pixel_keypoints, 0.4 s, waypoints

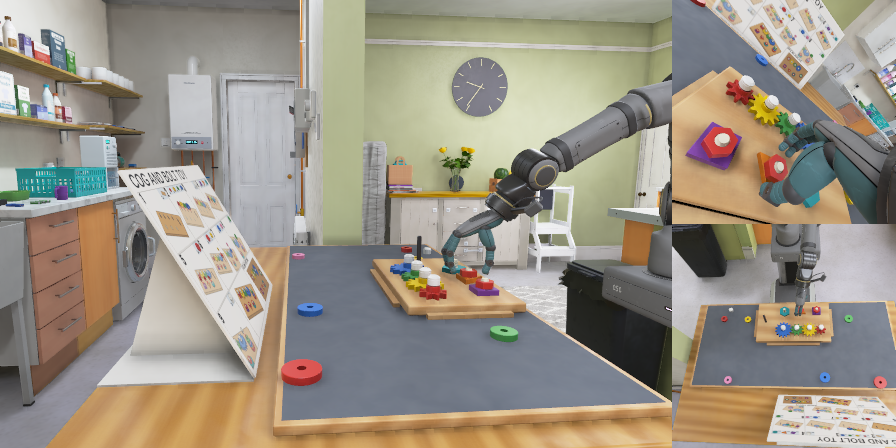R 256 84 859, 0 99 15, -97 -4 24, 47, tips 13 11 104, 18 69 105, 4 70 105. Base. Camera 265, 1 -99 -14

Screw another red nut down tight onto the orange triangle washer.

R634469500647561509616562490t500501500i500499500m500498500 B500500500
